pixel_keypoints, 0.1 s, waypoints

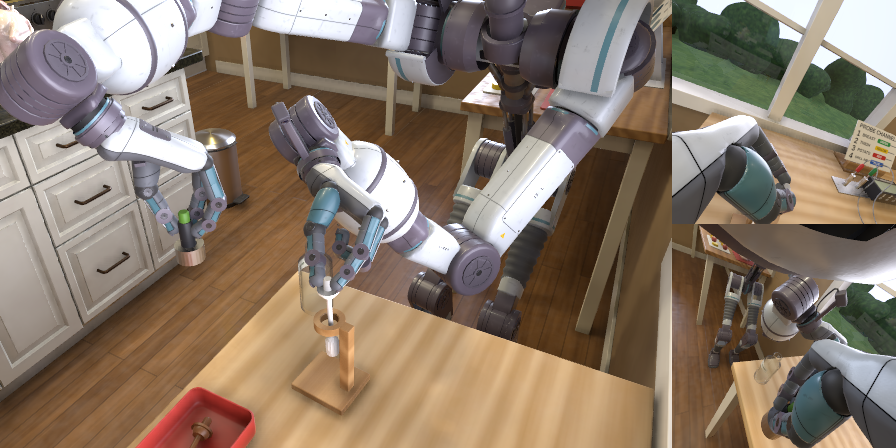R -215 -5 755, 1 84 54, 96 -15 22, 7, tips 22 43 153, 30 66 154, 5 74 154. L -6 68 694, -28 89 -35, -95 -20 26, 0, tips 21 -42 153, 24 -70 155, 9 -54 82. Base. Camera 636, -1 -84 -54

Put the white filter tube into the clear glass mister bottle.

R335378501342495502356492500t499515495i499495498m501490495 L519434481487552481501557481t501493498i501505499m500500500 B500500500
